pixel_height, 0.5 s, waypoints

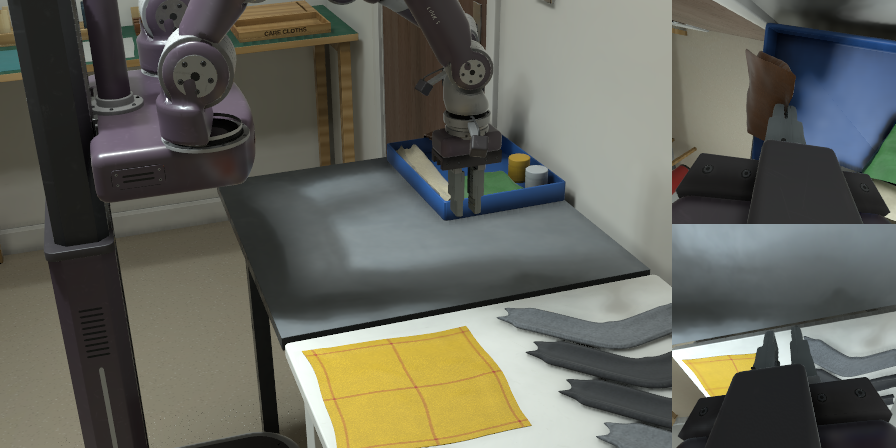R 173 619 1336, 0 100 0, 97 0 25, 19. L 234 684 1889, 6 94 33, 26 31 -92, 2. Base. Camera 766, -2 43 90, 100 5 0

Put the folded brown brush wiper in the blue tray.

R465204147 L468143052500500500498
